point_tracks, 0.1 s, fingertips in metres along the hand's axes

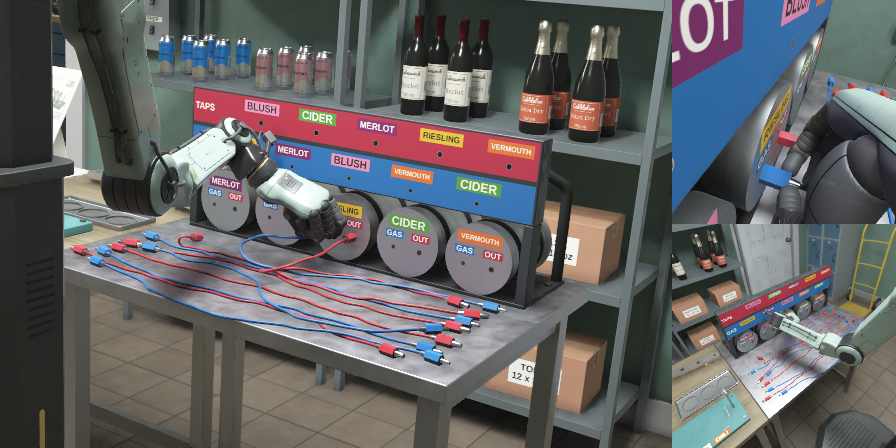R -27 28 1886, 27 79 55, 84 9 -54, 0, tips 17 44 128, 24 72 131, 8 52 89, -13 49 79. Base. Camera 558, 7 -96 -25
0: (303.4, 187.0, 1.820)
1: (316.8, 236.9, 1.891)
2: (325.4, 238.0, 1.881)
3 thumb: (0.017, 0.044, 0.128)
4 index: (0.024, 0.072, 0.131)
5 middle: (0.008, 0.052, 0.089)
6 ring: (-0.013, 0.049, 0.079)
base: (0.000, 0.000, 0.000)

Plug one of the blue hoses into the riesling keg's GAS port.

0: (304.8, 185.5, 1.826)
1: (318.0, 235.3, 1.898)
2: (326.6, 236.3, 1.887)
3 thumb: (0.023, 0.050, 0.126)
4 index: (0.025, 0.065, 0.128)
5 middle: (0.008, 0.052, 0.085)
6 ring: (-0.013, 0.049, 0.075)
